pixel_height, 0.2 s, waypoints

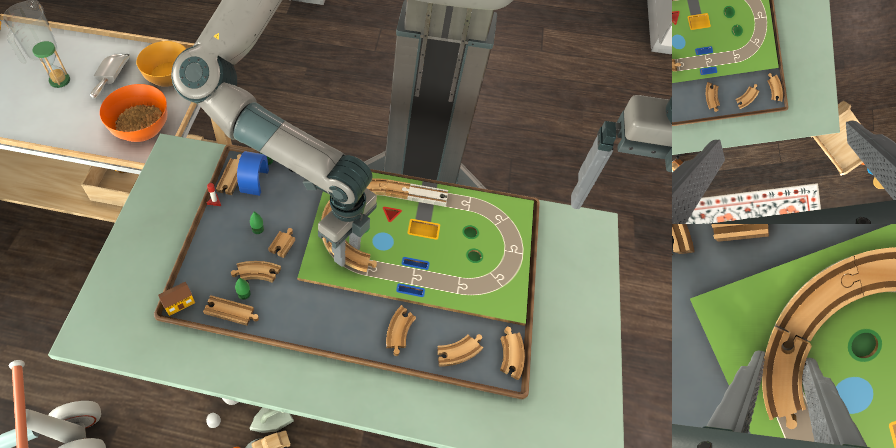R 18 1154 682, 0 100 0, 65 0 76, 40. L 380 653 454, 0 100 0, 98 0 -22, 128. Base. Camera 1203, 0 84 55, 100 1 0

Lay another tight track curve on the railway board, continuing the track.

R347252044500500500461 L632204550500500500500 B500500500
